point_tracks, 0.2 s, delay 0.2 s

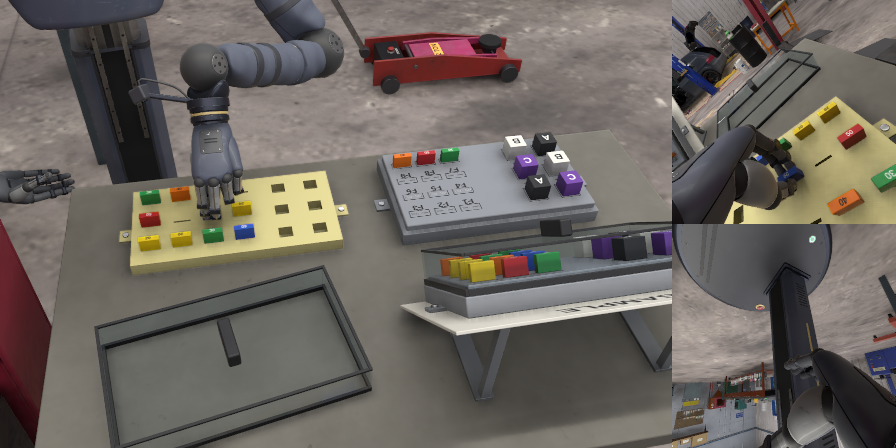R -604 -91 1485, 95 -31 3, 1 14 99, 96, tips 15 -12 123, 21 106 124, 4 106 125, -13 107 122, -28 104 102. L -202 -27 1109, -1 74 67, -17 -67 73, 7, tips 15 -36 125, 24 -58 126, 7 -58 125, -10 -40 66, -21 -39 60. Base. Camera 1666, 0 -71 -70
0: (4.0, 198.0, 1.481)
1: (45.7, 175.6, 1.427)
2: (67.9, 186.3, 1.542)
3: (0.015, -0.012, 0.123)
4: (0.021, 0.106, 0.124)
5: (0.004, 0.106, 0.125)
6: (-0.013, 0.107, 0.122)
7: (-0.028, 0.104, 0.102)
10: (201.3, 146.1, 1.028)
11: (210.1, 200.9, 1.118)
12: (210.8, 211.7, 1.099)
13: (0.015, -0.036, 0.125)
14: (0.024, -0.058, 0.126)
15: (0.007, -0.058, 0.125)
16: (-0.010, -0.040, 0.066)
17: (-0.021, -0.039, 0.060)
base: (0.000, 0.000, 0.000)

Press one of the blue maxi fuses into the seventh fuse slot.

10: (199.7, 135.3, 1.013)
11: (208.6, 193.0, 1.102)
12: (209.1, 201.0, 1.087)
13: (0.018, -0.060, 0.114)
14: (0.022, -0.048, 0.121)
15: (0.005, -0.048, 0.120)
16: (-0.010, -0.040, 0.063)
17: (-0.020, -0.039, 0.057)
